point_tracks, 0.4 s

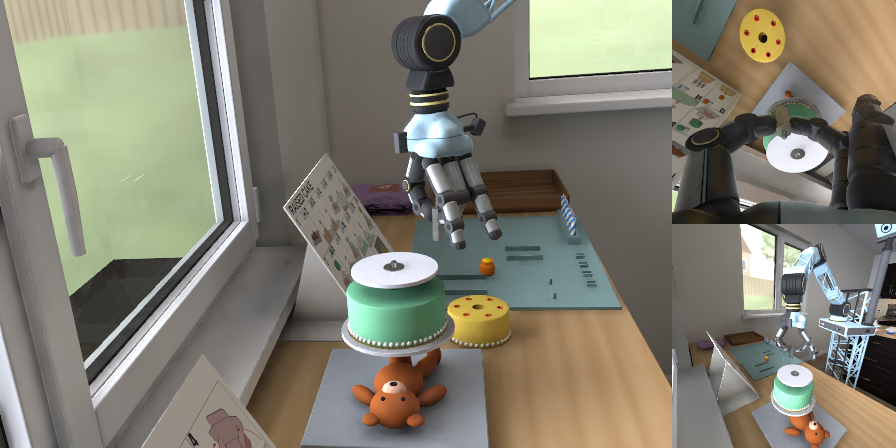R 164 -6 1140, 11 96 27, 44 19 -88, 11, tips 0 -20 157, 30 102 174, 0 15 160, -30 95 176. Camera 1398, -9 -95 -31
0: (431.9, 145.4, 1.108)
1: (431.7, 217.5, 1.154)
2: (442.8, 221.2, 1.126)
3: (0.000, -0.020, 0.157)
4: (0.030, 0.102, 0.174)
5: (0.000, 0.015, 0.160)
6: (-0.030, 0.095, 0.176)

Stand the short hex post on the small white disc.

0: (402.4, 140.7, 1.053)
1: (404.6, 217.4, 1.094)
2: (414.6, 219.0, 1.079)
3: (0.000, -0.013, 0.154)
4: (0.030, 0.109, 0.169)
5: (0.000, 0.005, 0.154)
